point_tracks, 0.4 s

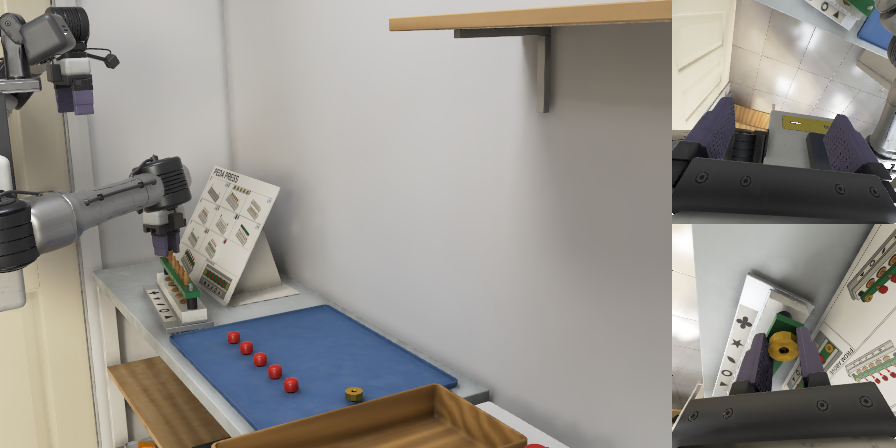R -413 62 1986, 3 97 22, 54 -20 82, 28. L -557 -248 1734, 3 97 22, 60 16 -78, 94. Base. Camera 596, -3 -97 -22
0: (162.1, 200.1, 1.960)
1: (159.0, 250.5, 1.967)
2: (172.8, 246.0, 2.006)
10: (68.2, 49.4, 1.707)
11: (83.7, 108.1, 1.689)
12: (65.1, 105.6, 1.778)
base: (0.000, 0.000, 0.000)

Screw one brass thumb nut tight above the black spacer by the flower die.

0: (162.1, 200.0, 1.961)
1: (161.7, 248.3, 1.987)
2: (170.2, 247.9, 1.989)
10: (68.1, 49.3, 1.707)
11: (83.6, 108.0, 1.690)
12: (65.0, 105.5, 1.779)
